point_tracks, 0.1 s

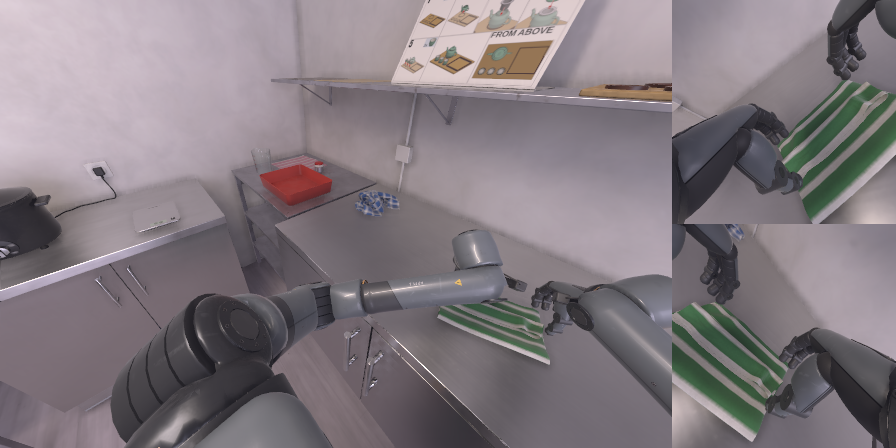R 504 221 538, 0 83 56, 39 -52 76, 57, tips 17 10 124, 27 84 125, 6 84 125, -16 84 121. L 353 170 611, 0 82 58, -64 44 -63, 58, tips 17 -10 124, 27 -84 124, 6 -84 125, -16 -84 121. Base. Head 48 35. Camera 574, 0 -82 -57
0: (575.0, 281.1, 0.470)
1: (550.5, 329.2, 0.508)
2: (540.0, 302.5, 0.567)
3: (0.017, 0.010, 0.124)
4: (0.027, 0.084, 0.125)
5: (0.006, 0.084, 0.125)
6: (-0.016, 0.084, 0.121)
10: (481.0, 252.9, 0.542)
11: (460.3, 294.6, 0.587)
12: (468.0, 277.0, 0.636)
13: (0.017, -0.010, 0.124)
14: (0.027, -0.084, 0.124)
15: (0.006, -0.084, 0.125)
16: (-0.016, -0.084, 0.121)
base: (0.000, 0.000, 0.000)
head: (0.843, 0.604)

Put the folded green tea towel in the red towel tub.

0: (575.0, 281.0, 0.470)
1: (550.6, 329.3, 0.508)
2: (540.1, 302.5, 0.567)
4: (0.026, 0.083, 0.124)
5: (0.006, 0.084, 0.124)
6: (-0.015, 0.084, 0.121)
13: (0.017, -0.009, 0.124)
16: (-0.016, -0.083, 0.121)
head: (0.850, 0.602)
